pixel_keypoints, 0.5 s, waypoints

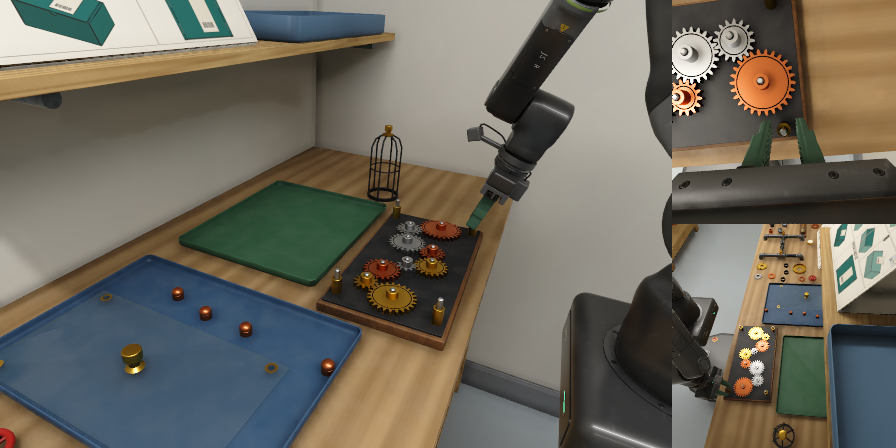R 276 -10 860, -34 76 55, 44 -39 81, 27. Camera 428, 4 -89 -45

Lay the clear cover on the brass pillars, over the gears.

R654384459617472456623456467
